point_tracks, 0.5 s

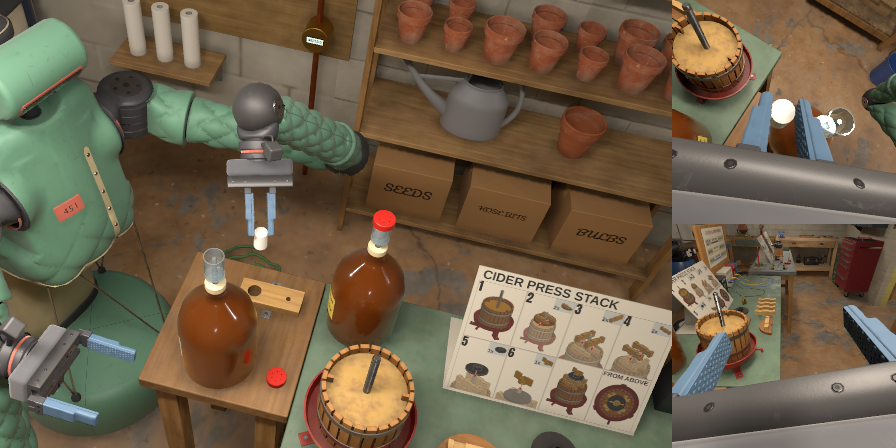R -328 232 937, 96 29 -1, -18 55 -82, 110. L -131 8 1131, 1 100 8, -99 3 -16, 23. Camera 1294, 11 -65 -76
0: (29.6, 358.6, 0.937)
1: (128.2, 351.1, 0.990)
2: (86.7, 418.9, 0.884)
10: (258.3, 158.8, 1.121)
11: (247.6, 228.2, 1.127)
12: (272.3, 227.5, 1.134)

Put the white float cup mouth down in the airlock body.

0: (30.0, 359.0, 0.937)
1: (128.5, 351.5, 0.990)
2: (87.1, 419.3, 0.883)
10: (256.6, 153.0, 1.109)
11: (252.3, 223.0, 1.117)
12: (263.9, 222.7, 1.120)
